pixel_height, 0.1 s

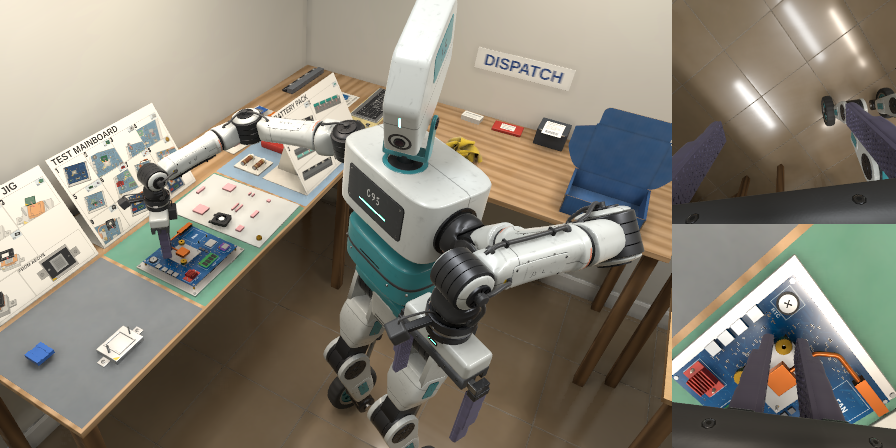R -432 1091 1158, 0 100 0, -23 0 97, 23. L 181 730 471, 0 100 0, -54 0 84, 128. Base. Camera 1146, 3 64 77, 100 -5 0

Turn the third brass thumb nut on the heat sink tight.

R166249055500501500477 B500500500
